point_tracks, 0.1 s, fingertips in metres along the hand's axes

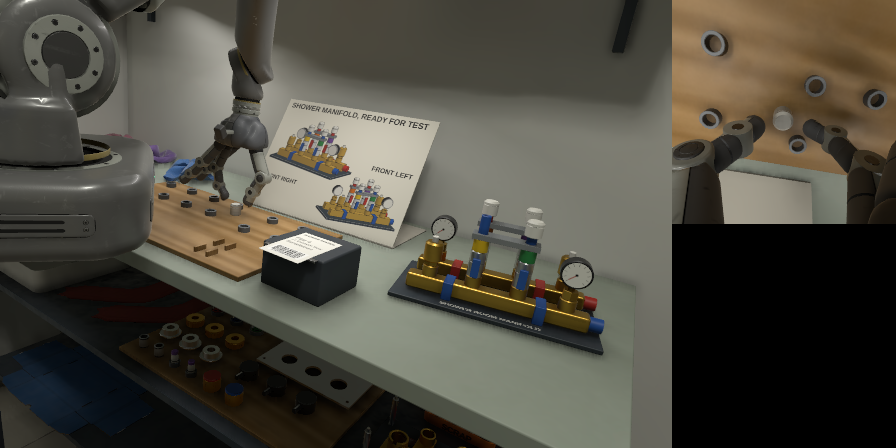R -224 -69 1041, -16 96 24, -91 -24 34, 40, tips 0 -33 176, 30 122 159, 0 31 178, -30 125 157. Camera 330, 12 -95 -30
0: (241.8, 138.9, 1.012)
1: (246.9, 195.3, 1.031)
2: (224.5, 189.4, 1.051)
3 thumb: (0.000, -0.033, 0.176)
4 index: (0.030, 0.122, 0.159)
5 middle: (0.000, 0.031, 0.178)
6 ring: (-0.030, 0.125, 0.157)

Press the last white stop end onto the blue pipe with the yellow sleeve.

0: (241.3, 147.2, 1.018)
1: (245.5, 202.9, 1.037)
2: (225.0, 197.4, 1.056)
3 thumb: (0.000, -0.029, 0.176)
4 index: (0.030, 0.125, 0.157)
5 middle: (0.000, 0.027, 0.178)
